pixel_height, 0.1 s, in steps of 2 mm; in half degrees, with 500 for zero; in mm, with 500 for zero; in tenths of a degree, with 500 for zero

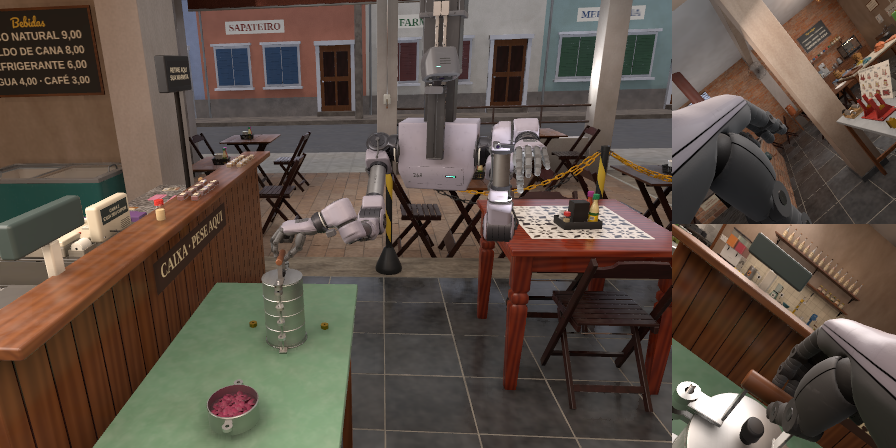R -178 538 1343, -46 89 -1, -89 -46 -1, 13, tips 15 32 124, 22 61 125, 5 60 124, -12 43 56, -28 40 51. L 476 302 1229, -14 82 -55, 26 57 78, 96, tips 15 12 123, 26 -105 124, 5 -106 125, -16 -106 122, -40 -102 103. Base. Camera 1601, -1 31 95, 100 3 0

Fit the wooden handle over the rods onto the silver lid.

R281254531500500500501t500499500i500501500m500501500r500500500l500500500 L521180649500500500500 B500500500
